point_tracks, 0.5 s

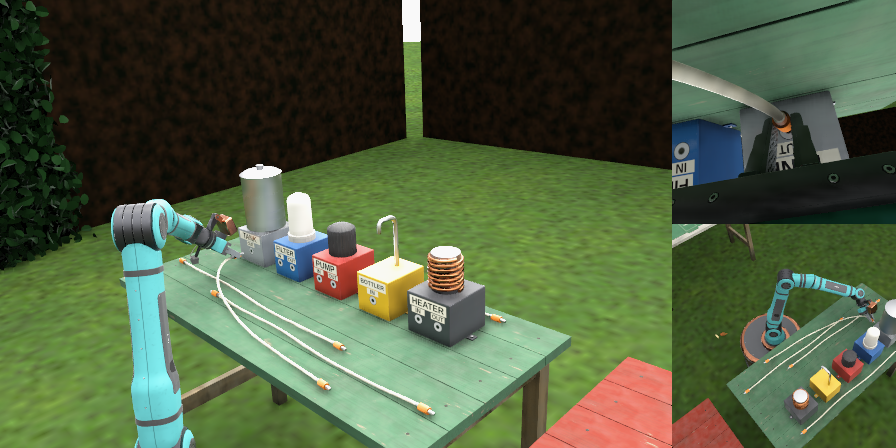R -366 109 2229, 61 40 69, -67 -20 71, 16. Camera 882, -7 -94 -33
0: (209.5, 240.4, 2.146)
1: (237.0, 254.3, 2.216)
2: (231.4, 251.9, 2.242)

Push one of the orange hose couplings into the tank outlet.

0: (215.5, 238.8, 2.158)
1: (241.5, 252.2, 2.233)
2: (238.3, 250.8, 2.248)
